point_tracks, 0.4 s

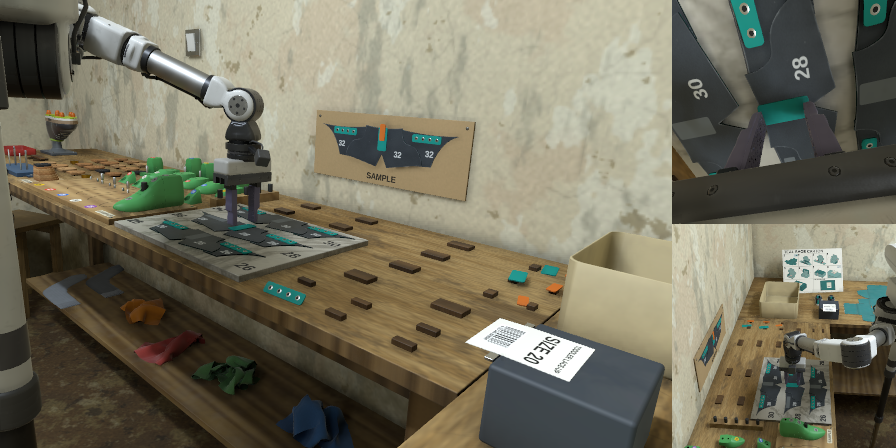R -191 -14 999, -6 97 24, -66 15 -73, 41. Base. Camera 280, 6 -97 -24
0: (242.3, 157.7, 0.970)
1: (253.6, 214.3, 1.021)
2: (229.4, 218.4, 0.976)
base: (0.000, 0.000, 0.000)

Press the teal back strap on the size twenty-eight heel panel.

0: (242.3, 157.8, 0.970)
1: (248.9, 215.1, 1.012)
2: (234.4, 217.6, 0.985)
